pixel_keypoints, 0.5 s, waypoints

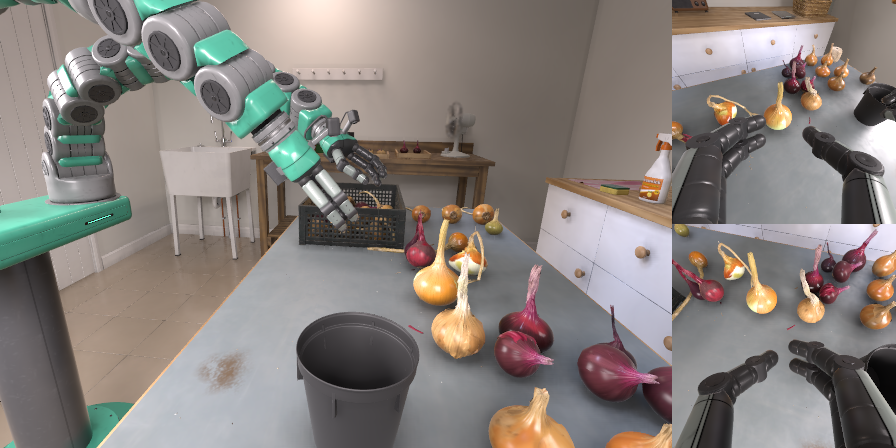R 11 -13 538, 60 72 33, 21 26 -94, 11, tips 0 -15 144, 12 13 146, -12 13 146. L 74 -99 726, 62 69 -37, -64 16 -75, 40, tips 0 29 145, 12 -28 146, -12 -28 146. Camera 347, 2 -96 -29

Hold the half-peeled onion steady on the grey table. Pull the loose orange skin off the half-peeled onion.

R506466601558519585556542590t500497502i500504502m500504502 L522420482555465459571459464t500500500i500499500m500499500
